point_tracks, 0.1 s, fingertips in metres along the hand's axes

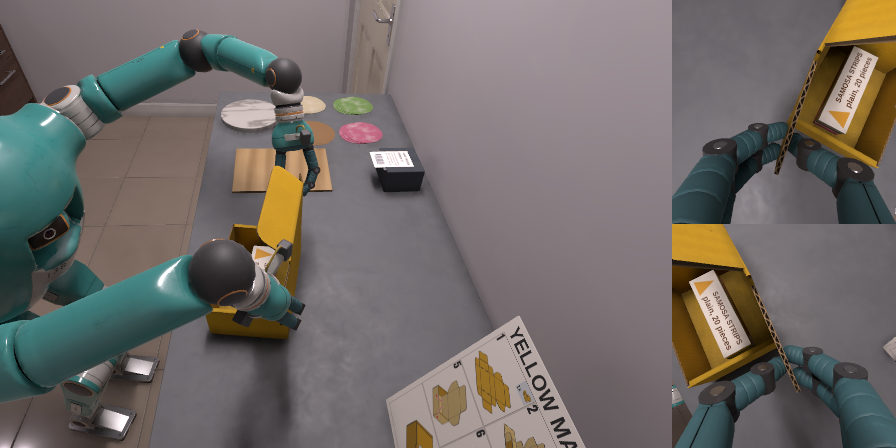R -91 138 664, 15 36 92, 88 38 -29, 0, tips 0 -5 144, 12 6 146, -12 14 146. L -79 -77 889, 11 94 31, -91 22 -35, 0, tips 0 9 145, 12 -3 145, -12 -9 146. Base. Camera 1537, 8 -72 -69
0: (255.5, 292.0, 0.553)
1: (274.4, 304.3, 0.666)
2: (284.6, 309.6, 0.661)
3 thumb: (0.000, -0.005, 0.144)
4 index: (0.012, 0.006, 0.146)
5 middle: (-0.012, 0.014, 0.146)
10: (291.2, 132.8, 0.852)
11: (294.9, 188.9, 0.886)
12: (303.5, 187.2, 0.893)
13 thumb: (0.000, 0.009, 0.145)
14 index: (0.012, -0.003, 0.145)
15 middle: (-0.012, -0.009, 0.146)
base: (0.000, 0.000, 0.000)

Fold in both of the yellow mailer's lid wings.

0: (243.8, 289.3, 0.556)
1: (269.6, 302.1, 0.668)
2: (278.9, 308.4, 0.661)
3 thumb: (0.000, 0.015, 0.133)
4 index: (0.012, -0.010, 0.137)
5 middle: (-0.012, -0.001, 0.140)
10: (283.5, 133.4, 0.849)
11: (291.3, 189.5, 0.883)
12: (299.4, 187.0, 0.891)
13 thumb: (0.000, -0.012, 0.134)
14 index: (0.012, 0.011, 0.137)
15 middle: (-0.012, 0.009, 0.138)
